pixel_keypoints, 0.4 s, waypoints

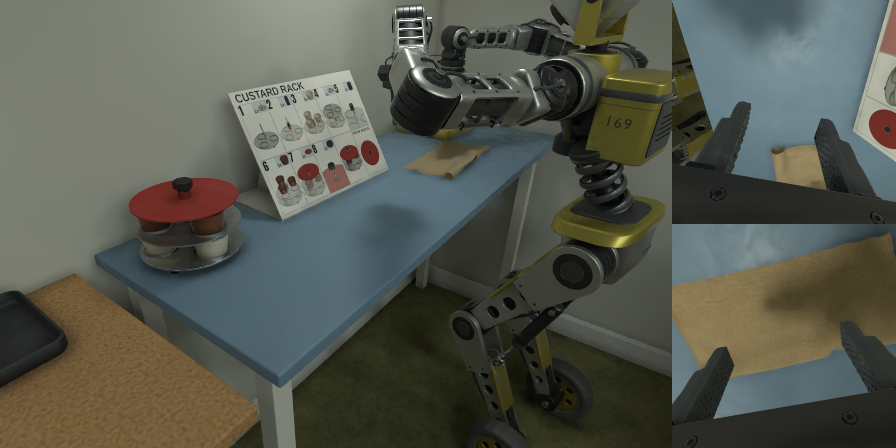R 330 -330 1331, 0 89 46, 59 -38 71, 90. L 159 -226 999, 7 82 57, -60 -42 68, 55. Base. Camera 463, 0 -89 -46

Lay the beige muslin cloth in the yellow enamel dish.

R619322520606389517622375520 B500500500
